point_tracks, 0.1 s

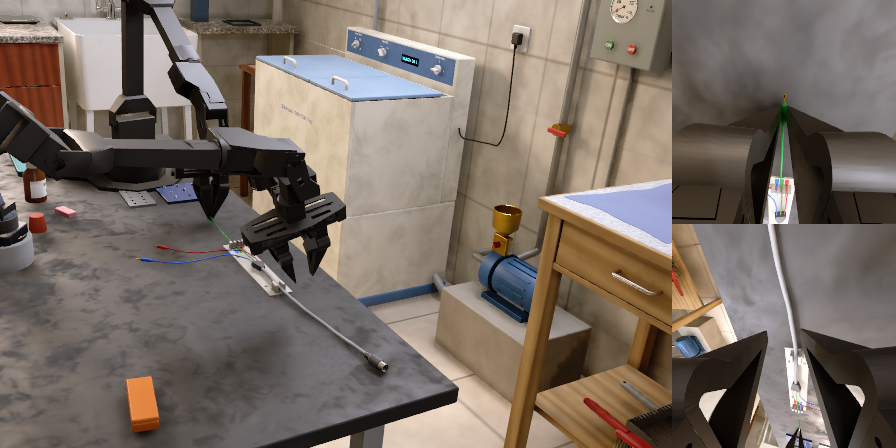R -52 70 1073, 7 78 62, -87 35 -35, 28. L -245 -20 1403, -5 96 27, 87 -9 49, 4. Camera 1346, 7 -92 -37
0: (292.1, 206.1, 0.998)
1: (314.4, 263.9, 1.081)
2: (286.2, 275.8, 1.065)
10: (210.3, 152.0, 1.371)
11: (215.7, 212.2, 1.409)
12: (204.0, 213.2, 1.397)

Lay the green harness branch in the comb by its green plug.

0: (292.0, 206.2, 0.998)
1: (314.2, 264.0, 1.081)
2: (286.4, 275.8, 1.065)
10: (210.1, 154.5, 1.373)
11: (214.5, 214.6, 1.410)
12: (204.8, 215.4, 1.400)
